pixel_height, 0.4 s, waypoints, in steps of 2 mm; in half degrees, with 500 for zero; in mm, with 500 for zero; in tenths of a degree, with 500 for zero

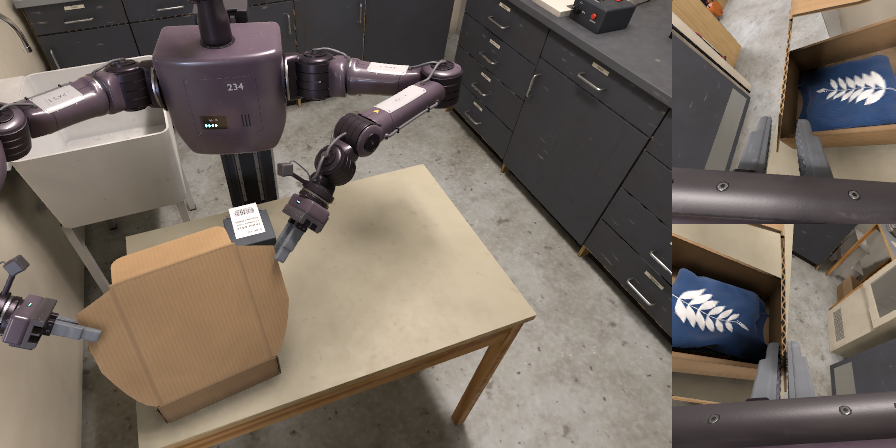R -426 716 391, 85 53 4, 38 -56 -73, 6. L -112 700 557, -53 53 -66, -40 53 75, 22. Base. Camera 1759, 0 74 67, 100 0 0

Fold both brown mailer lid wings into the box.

R092332521500500500502 L272262524500500500495 B500500500
